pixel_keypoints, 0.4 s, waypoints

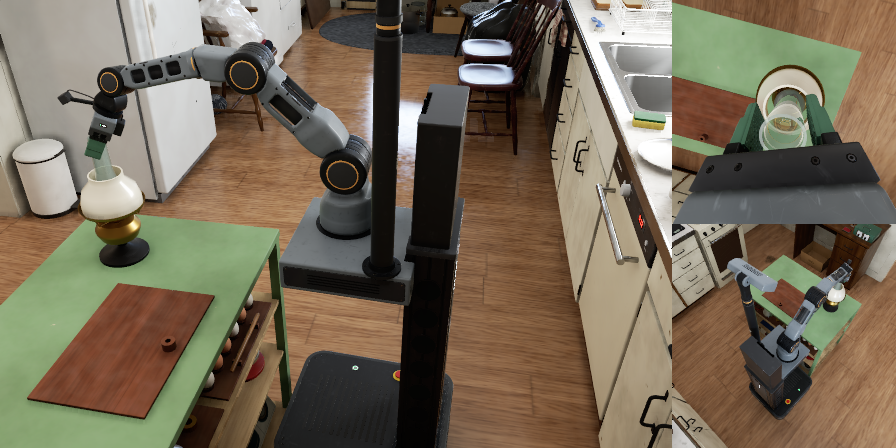R -606 -192 1560, -45 80 41, -21 -54 82, 52. Base. Camera 1017, -2 -83 -55

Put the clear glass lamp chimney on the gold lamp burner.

R274322499258395495262372503 B500500500
